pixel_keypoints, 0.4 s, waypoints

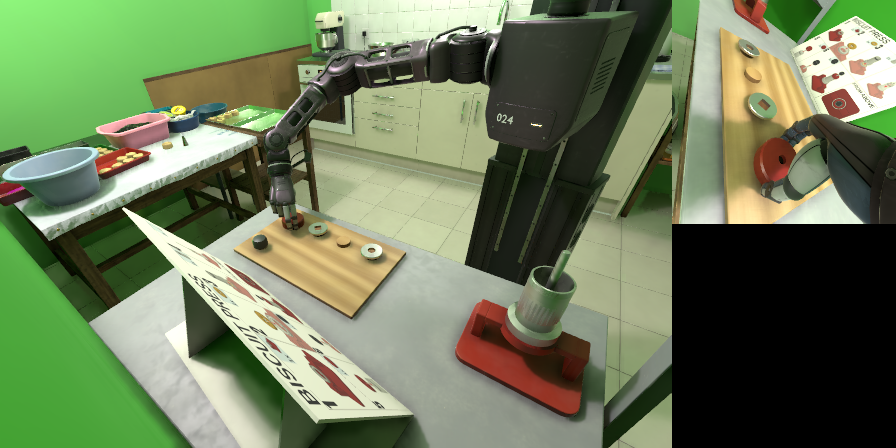R -117 -14 828, 7 81 58, 13 57 -81, 54, tips 12 7 105, 20 73 106, 6 73 105, -8 33 51, -17 33 46. Base. Camera 1327, -7 -81 -58

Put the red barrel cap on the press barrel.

R447419477456472472456490486t501515499i499493500m499492499r500500498l500501498 B500500500
